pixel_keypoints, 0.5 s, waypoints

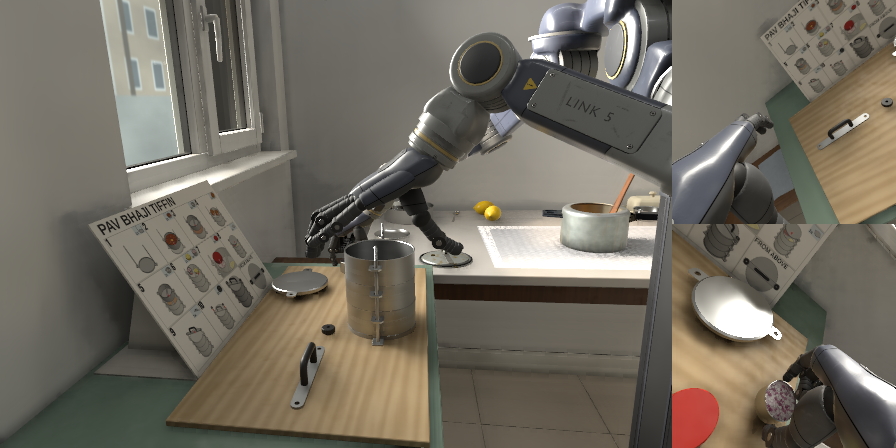R 33 96 1196, 4 97 25, -98 0 18, 38, tips 15 10 124, 14 83 125, 6 44 74, -10 40 66, -22 39 59. L 59 42 568, 4 97 26, 98 0 -18, 96, tips 16 37 106, 21 -130 107, 4 -130 108, -12 -131 104, -30 -123 86. Base. Camera 429, -5 -97 -25

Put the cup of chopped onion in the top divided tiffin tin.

R510487500521555501503554499t500508500i500490500m500500499r500500500l501500499 L545403500t500500500i500500500m500499500r500500500l499498498 B500500500
